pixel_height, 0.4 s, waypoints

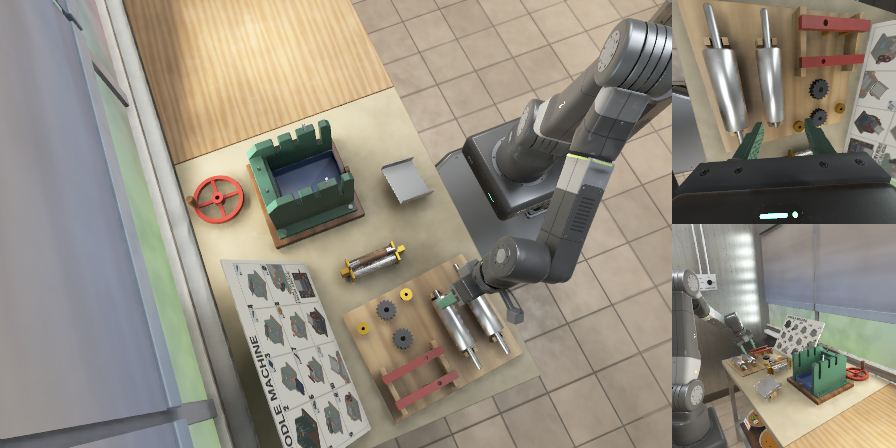R 229 1024 167, -32 94 -15, -83 -35 -44, 58. Base. Camera 1144, -3 95 31, 100 3 0

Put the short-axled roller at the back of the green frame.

R462308083500500499500
